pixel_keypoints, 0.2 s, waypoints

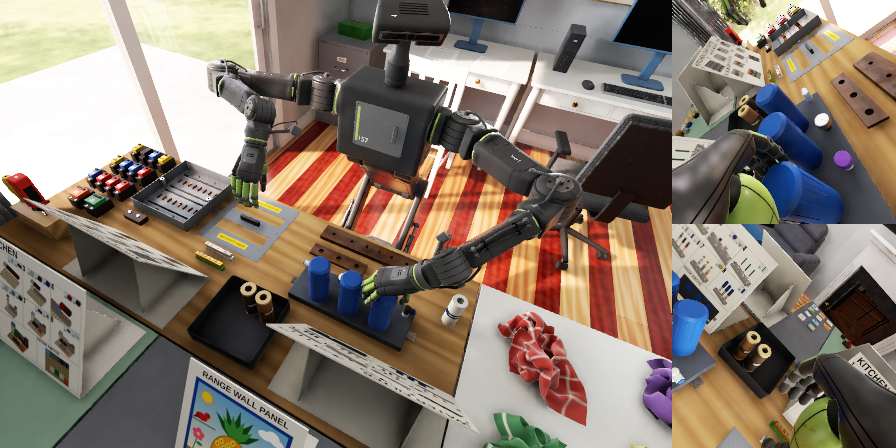R -214 -78 924, -6 69 72, -21 70 -68, 52, tips 15 13 124, 21 80 126, 4 81 125, -12 81 122, -28 83 109. L 128 182 844, -5 69 72, 95 27 -19, 67, tips 15 -6 124, 21 -87 126, 4 -88 126, -13 -88 121, -28 -89 109. Base. Camera 891, 5 -69 -72

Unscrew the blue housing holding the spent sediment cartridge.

R416403500427444500417469500t500500500i500500500m500500500r500499500l500500500 L559564498558631472542584524t500500500i500500500m500500500r500500500l500499500
